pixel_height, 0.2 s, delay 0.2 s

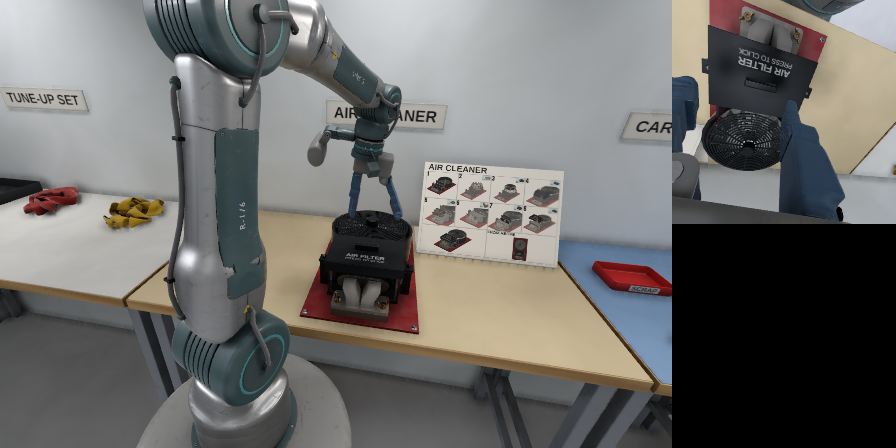R 54 305 679, -12 99 4, -98 -13 18, 90. Base. Camera 536, 1 45 89, 100 -2 0

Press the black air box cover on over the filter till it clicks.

R356191279500500500501 B500500500
